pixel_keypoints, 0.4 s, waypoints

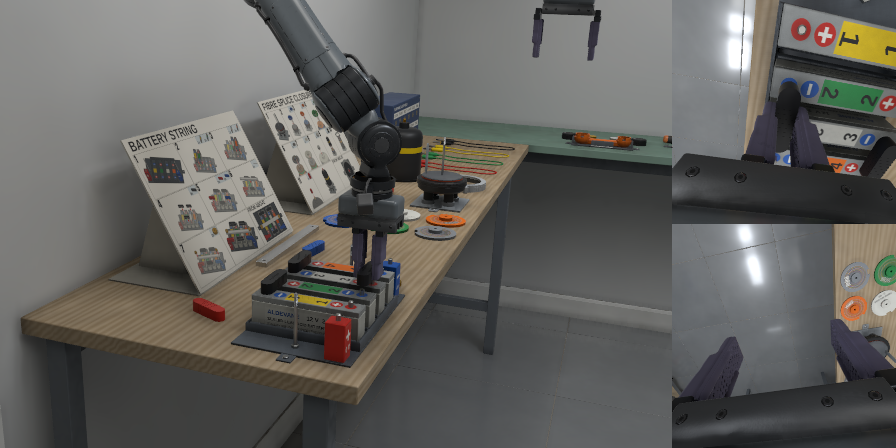R 453 -341 1525, -3 96 29, -94 -13 32, 94. L 52 73 1226, -3 96 28, -94 -13 32, 19. Base. Camera 516, 3 -96 -29

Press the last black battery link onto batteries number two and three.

R732151500 L534466502525572500537575505 B500500500
